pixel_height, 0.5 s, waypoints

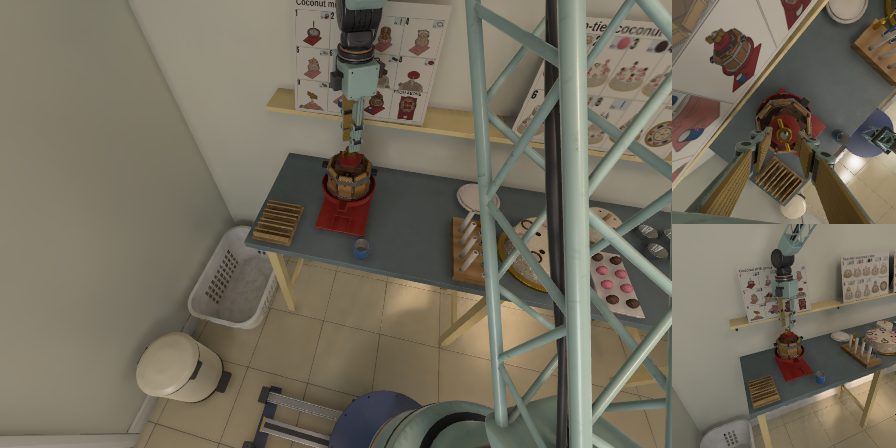R 46 554 734, -1 100 -1, 33 -1 -94, 48. Base. Camera 844, 0 81 59, 100 0 0

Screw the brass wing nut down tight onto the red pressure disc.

R350146260501495499500 B500500500
